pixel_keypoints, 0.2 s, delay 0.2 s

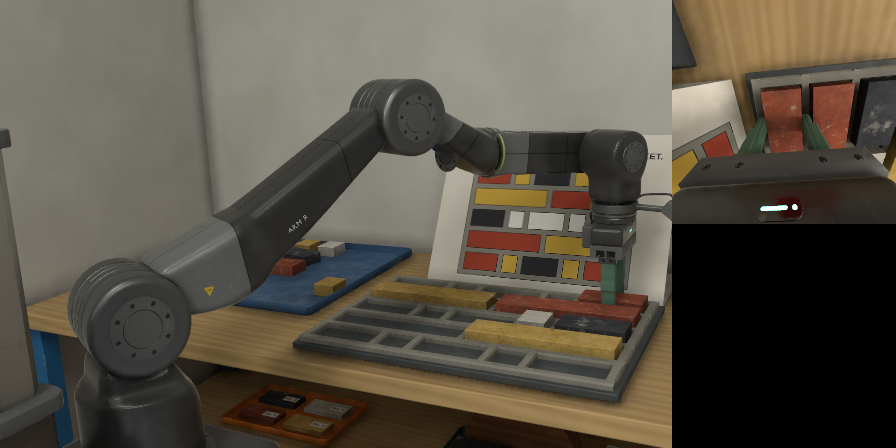R 438 112 1220, 6 97 22, -52 22 -83, 50. Base. Camera 440, -6 -97 -22

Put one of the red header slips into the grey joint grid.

R775494500779593505768616495 B500500500
